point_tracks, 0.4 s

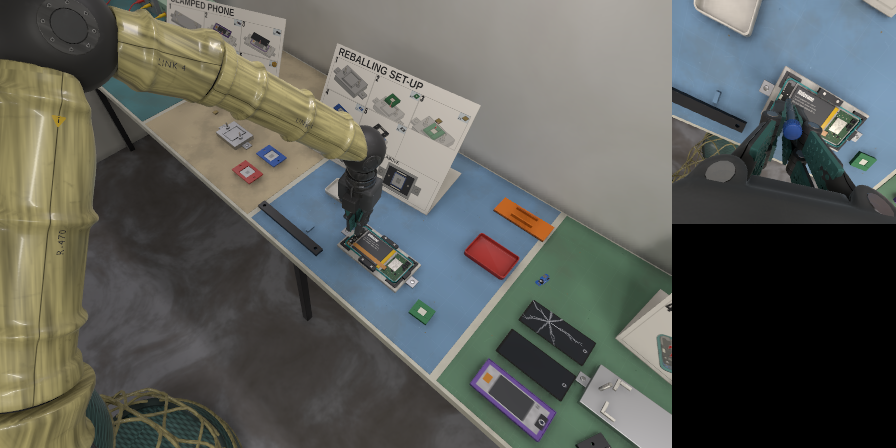R 51 -6 938, 0 58 81, 85 43 -31, 8. Base. Camera 856, -1 -58 -81
0: (359.2, 186.9, 0.840)
1: (351.7, 218.0, 0.942)
2: (362.1, 223.2, 0.934)
base: (0.000, 0.000, 0.000)

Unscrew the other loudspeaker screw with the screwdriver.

0: (361.9, 188.2, 0.839)
1: (354.0, 220.8, 0.939)
2: (364.8, 222.9, 0.935)
